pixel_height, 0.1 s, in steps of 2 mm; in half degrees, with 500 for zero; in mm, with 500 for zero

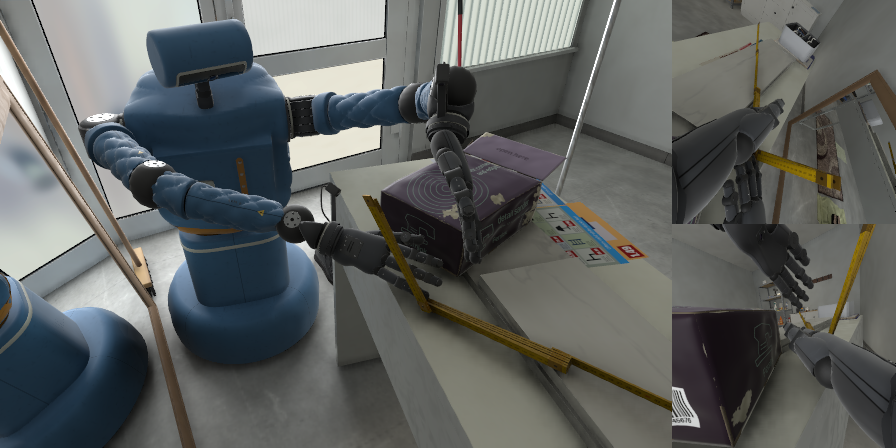R 122 510 614, 79 58 19, 45 -35 -82, 28, tips 58 103 74, 33 143 96, 6 153 101, -22 146 94. L 103 339 520, -75 48 -46, -65 -42 63, 27, tips 58 -103 74, 33 -140 100, 6 -153 101, -22 -145 97. Camera 1264, -1 57 82, 100 2 0

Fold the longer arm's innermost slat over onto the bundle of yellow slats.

R408262377500500500500t500500500i500500500m500501500r500499502 L404196466488506490499t500500500i500498497m500499499r500500500
